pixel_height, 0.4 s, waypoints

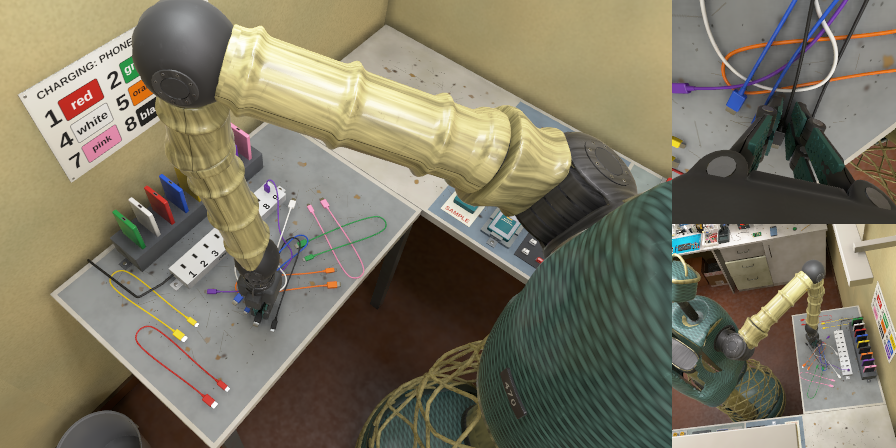R -88 1097 467, 0 100 1, 96 1 -28, 15. Camera 1117, 6 84 53, 100 -7 0

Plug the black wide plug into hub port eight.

R248284066508500494490
